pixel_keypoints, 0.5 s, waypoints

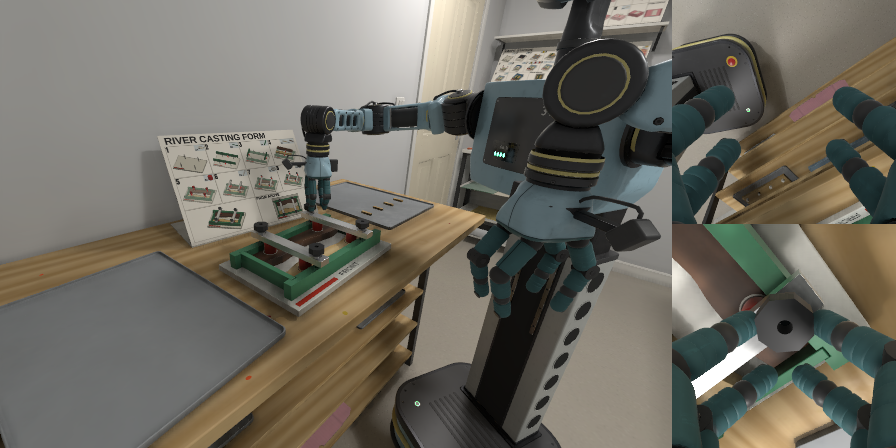R -52 -54 823, -4 92 39, -23 -39 89, 27, tips 18 -21 131, 19 22 131, -19 13 129, -19 -12 128. L 216 82 351, -4 92 39, -98 4 -17, 56, tips 19 36 131, 19 -36 131, -19 -36 131, -19 36 131. Base. Camera 376, 4 -92 -39

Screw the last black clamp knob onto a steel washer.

R481406491478477484483467497t500493500i500507500m500508500r500492500 L714456501651606500710598502i500500500m500500500r500500500 B500500500
